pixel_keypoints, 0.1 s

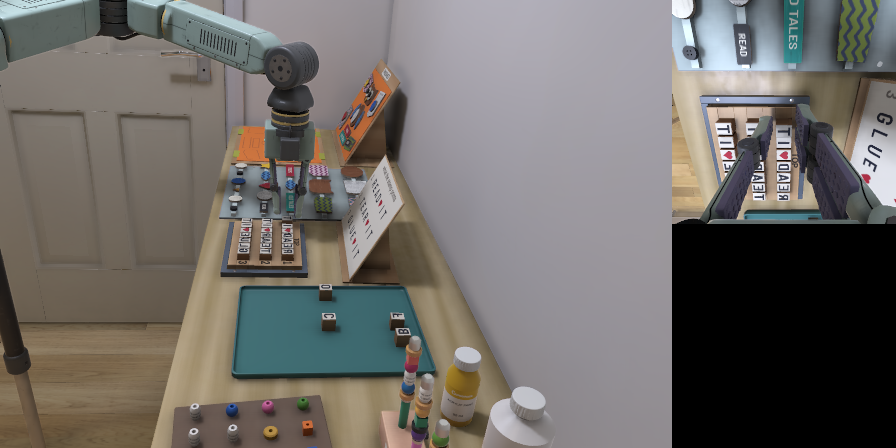R -87 -37 1042, -7 89 45, 99 2 10, 24. Base. Camera 493, 6 -89 -44

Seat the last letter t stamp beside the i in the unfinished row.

R453373501446468501456469499 B500500500
